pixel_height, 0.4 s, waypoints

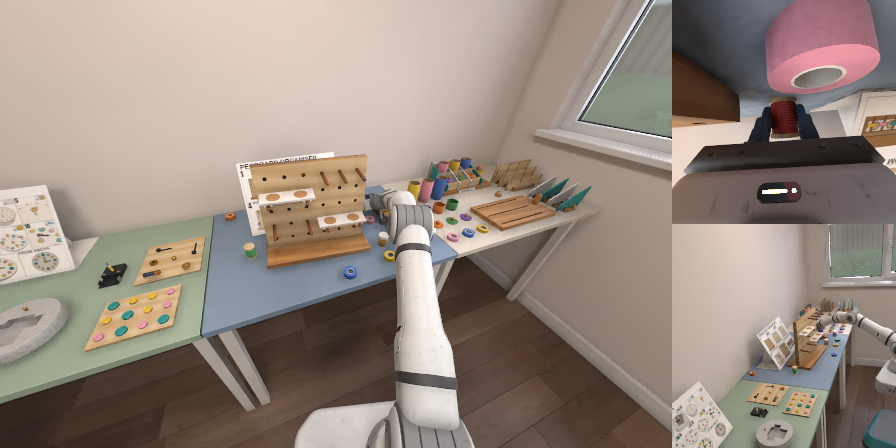R 124 590 935, -42 58 70, -86 -1 -50, 34. Base. Head -5 37. Camera 614, 0 60 80, 100 0 0

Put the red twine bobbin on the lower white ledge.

R362198071501499499466 B500500500
